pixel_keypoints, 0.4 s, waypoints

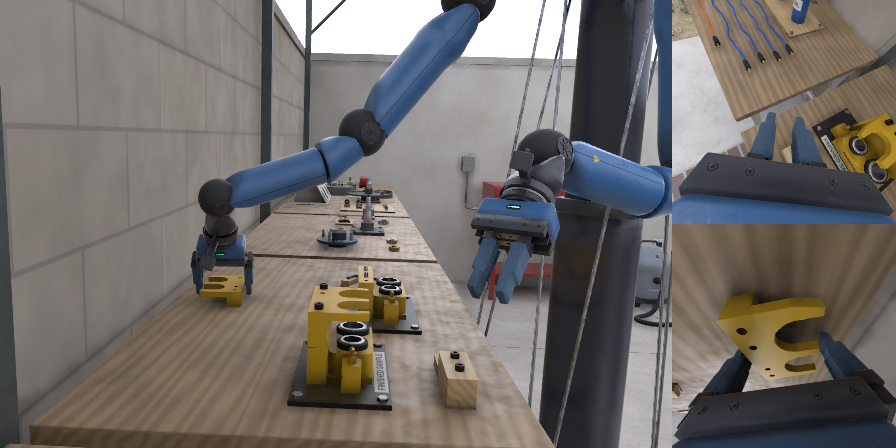R -239 134 1245, -5 82 57, -100 -2 -7, 94. L 188 77 707, -46 77 -45, -79 -11 61, 25. Base. Camera 348, 3 -99 -15

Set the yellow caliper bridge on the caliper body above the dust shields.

R385524500408592499369591501 L683481500 B499500500
